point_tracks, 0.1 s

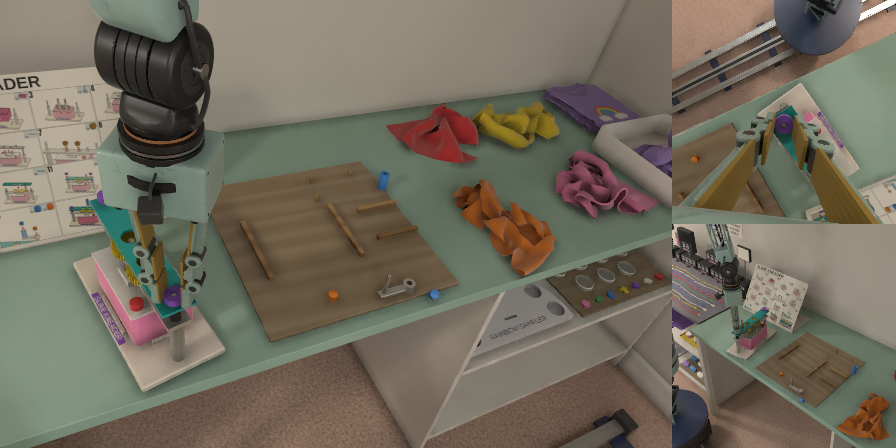R -224 86 764, -14 74 66, -98 -18 -1, 28. Base. Camera 780, 14 -74 -66
0: (167.9, 220.7, 0.685)
1: (189.9, 288.3, 0.764)
2: (155.4, 281.9, 0.764)
base: (0.000, 0.000, 0.000)

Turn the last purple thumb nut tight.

0: (167.9, 220.6, 0.685)
1: (195.4, 289.2, 0.764)
2: (150.1, 280.9, 0.764)
